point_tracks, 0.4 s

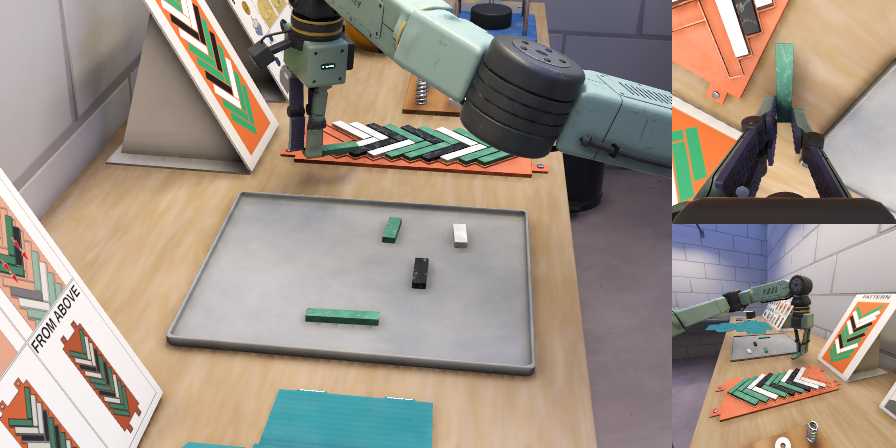R -34 -107 1354, -7 85 52, 39 50 -77, 14. Base. Camera 586, 1 -89 -46
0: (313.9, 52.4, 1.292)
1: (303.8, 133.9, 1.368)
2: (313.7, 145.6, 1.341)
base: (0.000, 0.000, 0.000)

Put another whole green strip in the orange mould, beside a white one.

0: (327.2, 43.2, 1.360)
1: (313.7, 123.0, 1.429)
2: (322.4, 129.3, 1.416)
